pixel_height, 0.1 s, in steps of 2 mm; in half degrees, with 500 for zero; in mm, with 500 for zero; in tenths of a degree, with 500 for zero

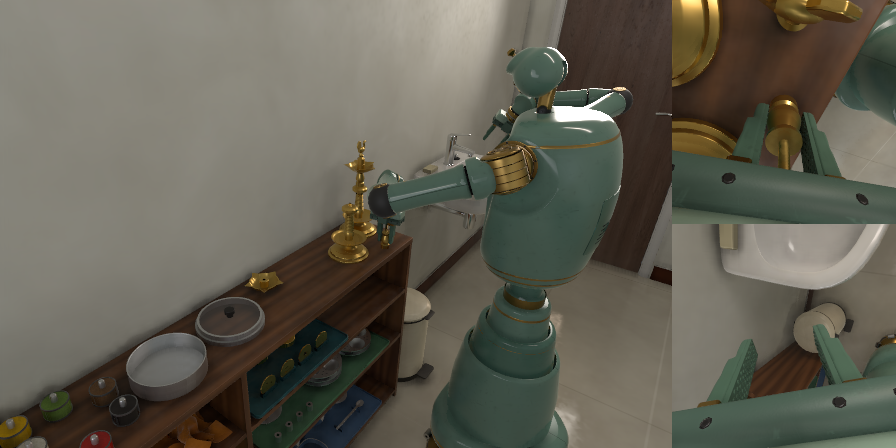R 640 545 1826, -38 86 33, 86 46 -22, 56. L 188 787 1437, 0 100 -1, 88 0 -48, 31. Base. Camera 1621, 1 45 89, 100 -2 0

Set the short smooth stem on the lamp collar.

R492140538 L384236420500499500469 B500500500
